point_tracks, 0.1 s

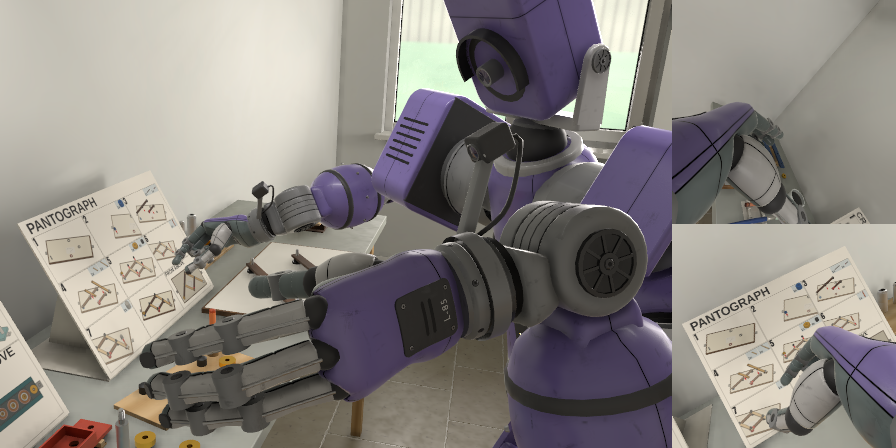R -267 69 1133, -66 68 -32, -63 -26 73, 19, tips 15 23 124, 15 71 126, 7 44 74, -10 40 66. L -68 58 383, -92 13 37, 33 -26 91, 96, tips 15 12 123, 21 -106 124, 4 -106 125, -13 -107 122. Base. Camera 1422, 4 -95 -30
0: (232.3, 216.2, 1.171)
1: (189.2, 265.3, 1.118)
2: (179.2, 258.5, 1.147)
3: (0.015, 0.023, 0.124)
4: (0.015, 0.071, 0.126)
5: (0.007, 0.044, 0.074)
6: (-0.010, 0.040, 0.066)
10: (414.9, 302.6, 0.338)
11: (263.5, 286.1, 0.435)
12: (166.2, 363.8, 0.330)
13: (0.015, 0.012, 0.123)
14: (0.021, -0.106, 0.124)
15: (0.004, -0.106, 0.125)
16: (-0.013, -0.107, 0.122)
base: (0.000, 0.000, 0.000)

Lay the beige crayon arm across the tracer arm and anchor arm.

0: (232.2, 216.3, 1.172)
1: (189.1, 265.3, 1.119)
2: (179.3, 258.7, 1.147)
4: (0.015, 0.071, 0.125)
5: (0.007, 0.043, 0.073)
10: (414.3, 301.8, 0.338)
11: (263.3, 285.6, 0.436)
12: (166.0, 362.9, 0.330)
base: (0.000, -0.013, -0.019)
